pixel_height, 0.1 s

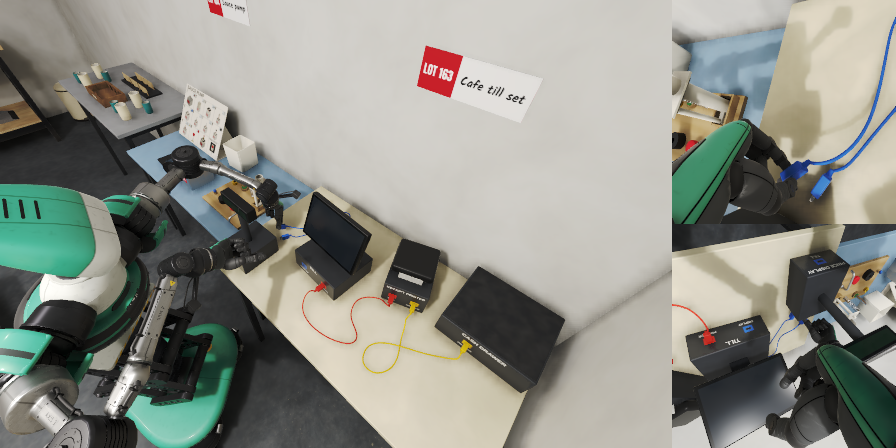R -198 679 497, 93 18 30, -35 67 66, 20, tips 15 22 124, 15 71 126, 6 43 74, -10 40 66, -21 39 60. L -211 914 826, 3 94 -34, 4 -34 -94, 0, tips 15 -37 123, 17 -58 125, 6 -44 63, -10 -42 57, -22 -41 51. Base. Camera 963, 2 74 68, 100 -2 0

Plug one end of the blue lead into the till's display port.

R264240301483477483499t500500500i500500500m500500500r500500500l500500500 L278220093502519494501t503485495i502516494m500499500r499499499l500500500 B500500500
